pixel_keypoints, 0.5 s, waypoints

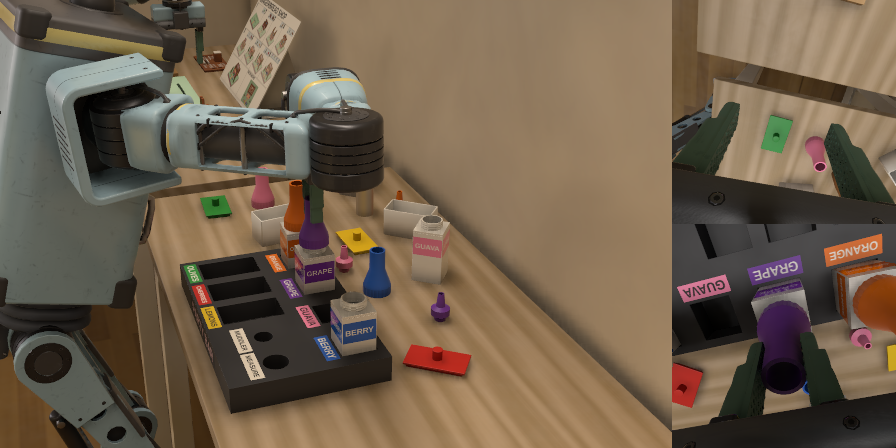R -39 -21 1541, 1 91 42, -31 -40 86, 28. L -344 -367 2020, 0 90 43, 95 -14 29, 71. Base. Camera 829, -1 -90 -43

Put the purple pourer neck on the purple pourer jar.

R475385501478492502475476500 L342173499366251500325256500 B500500500
